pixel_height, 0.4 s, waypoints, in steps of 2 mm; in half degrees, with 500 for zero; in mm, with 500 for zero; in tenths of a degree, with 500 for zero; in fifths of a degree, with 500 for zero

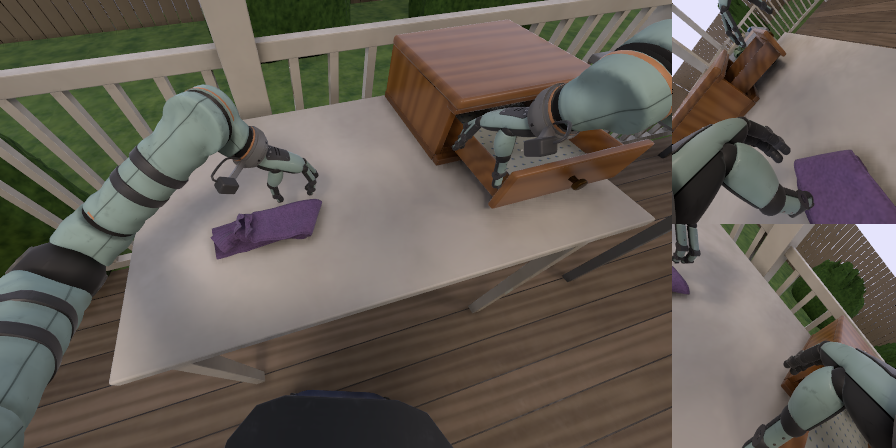R 233 301 328, 0 100 0, -36 0 93, 81, tips 12 -10 103, 18 88 104, 4 90 105. L -85 382 333, 0 100 0, -93 0 -37, 46, tips 13 -10 105, 18 -69 105, 3 -69 105. Base. Head 2 41. Camera 1245, -1 83 56, 100 1 0

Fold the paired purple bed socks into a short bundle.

R476161472t500500500i500501500m500499500 L313206405500500500501t500500500i500500500m500500500 B500500500
